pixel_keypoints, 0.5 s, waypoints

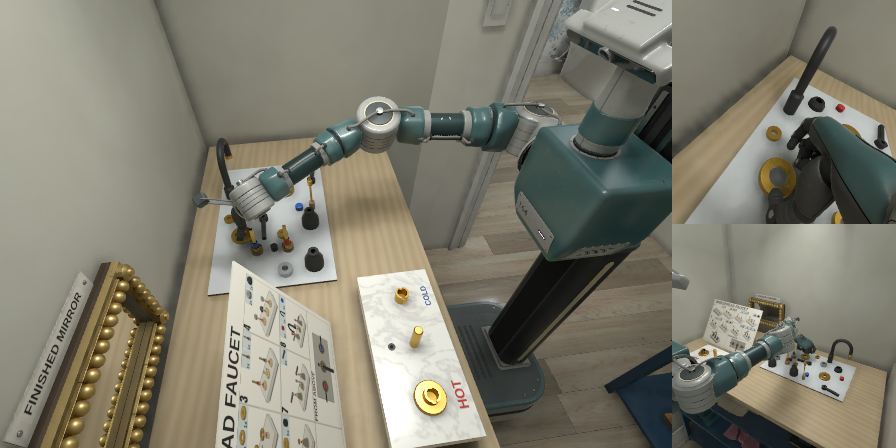R -260 8 911, -26 69 68, -21 -72 66, 36, tips 15 12 111, 15 81 113, 6 44 74, -10 40 66, -21 39 60. Base. Camera 717, -2 -67 -74

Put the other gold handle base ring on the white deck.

R409467530406528525404502529t500500500i500500500m500500500r500500500l500500500 B500500500
